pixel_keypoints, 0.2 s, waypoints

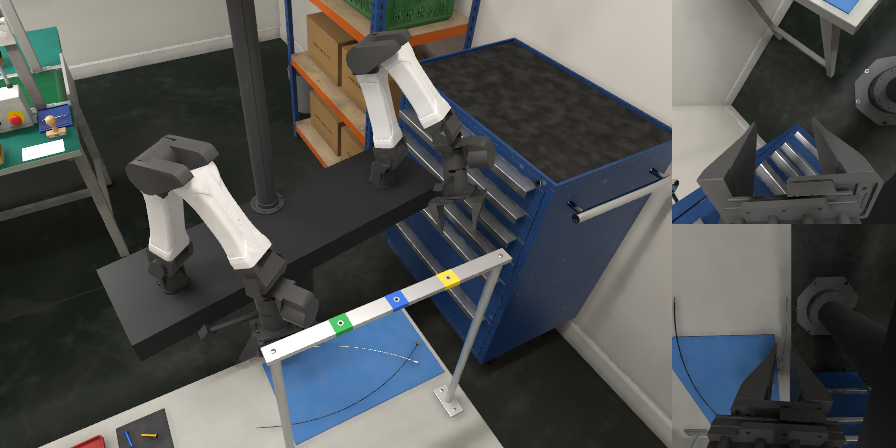R -161 267 1029, 5 70 72, -32 -67 67, 18. L 295 15 1170, 18 94 27, -89 4 45, 75. Camera 951, 0 -71 -71

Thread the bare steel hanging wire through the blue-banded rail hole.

R417645512426701513422678513
